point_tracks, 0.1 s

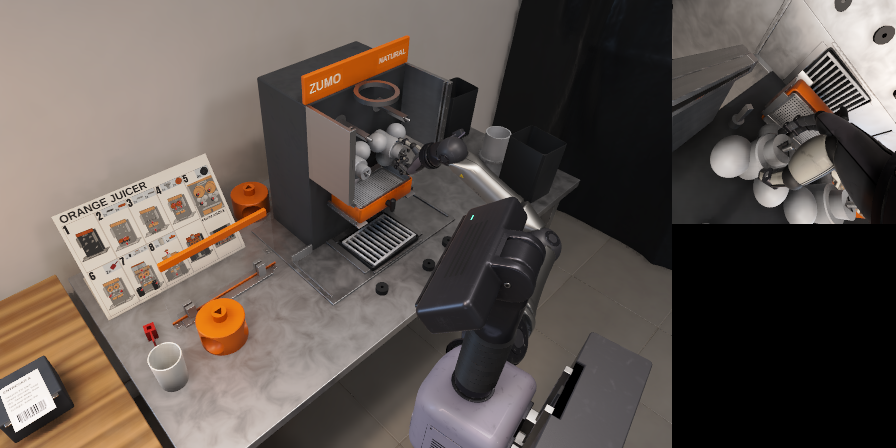R 174 -199 1331, -60 -55 58, -6 75 65, 52, tips 12 9 104, 20 72 105, 6 76 105, -8 35 52. Base. Camera 1775, 0 -74 -68
0: (430.4, 171.5, 1.261)
1: (401.0, 138.1, 1.307)
2: (397.1, 160.9, 1.354)
3: (0.012, 0.009, 0.104)
4: (0.020, 0.072, 0.105)
5: (0.006, 0.076, 0.105)
6: (-0.008, 0.035, 0.052)
base: (0.000, 0.000, 0.000)

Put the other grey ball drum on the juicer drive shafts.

0: (430.6, 172.1, 1.260)
1: (401.2, 139.1, 1.307)
2: (397.4, 161.1, 1.353)
3: (0.012, 0.008, 0.104)
4: (0.020, 0.070, 0.105)
5: (0.006, 0.072, 0.105)
6: (-0.008, 0.034, 0.055)
